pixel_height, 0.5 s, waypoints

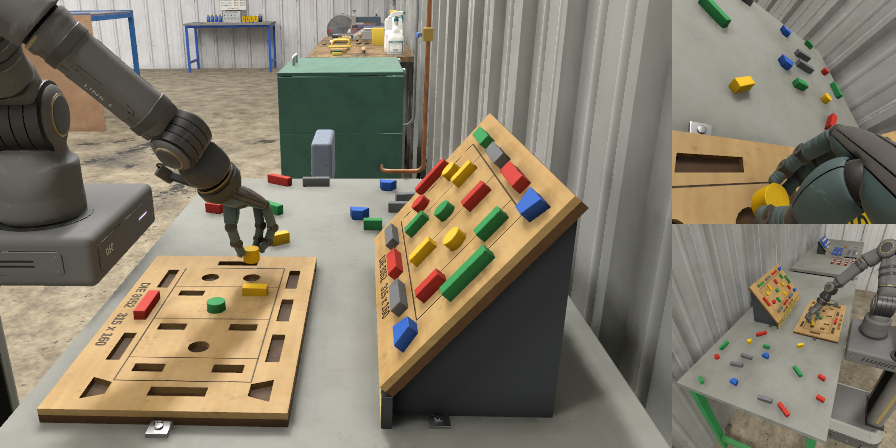R -137 368 908, 0 100 1, 73 -1 68, 18, tips 12 23 104, 17 53 105, 3 55 105. Base. Camera 433, 0 34 94, 100 1 0

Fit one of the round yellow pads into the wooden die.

R249260047499501500485t501511497i500492497m500497499 B500500500
